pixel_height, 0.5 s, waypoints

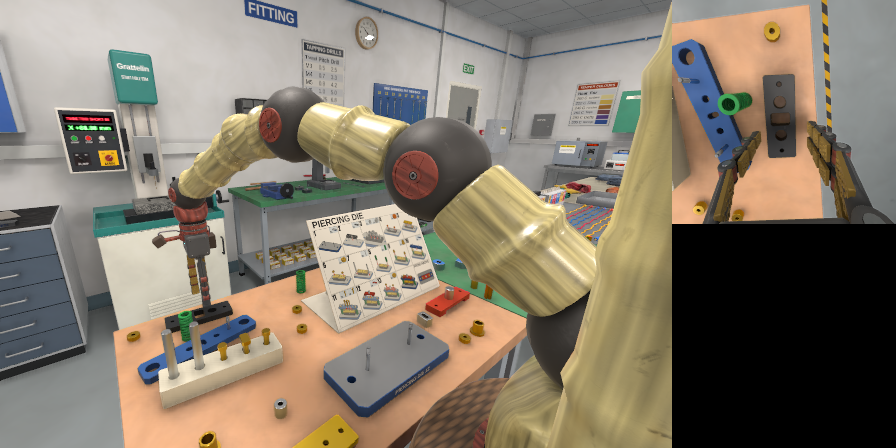R -358 424 729, 1 100 0, -55 0 84, 74. Base. Camera 496, 0 29 96, 100 -1 0

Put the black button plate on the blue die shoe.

R198311021500500500500 B500500500
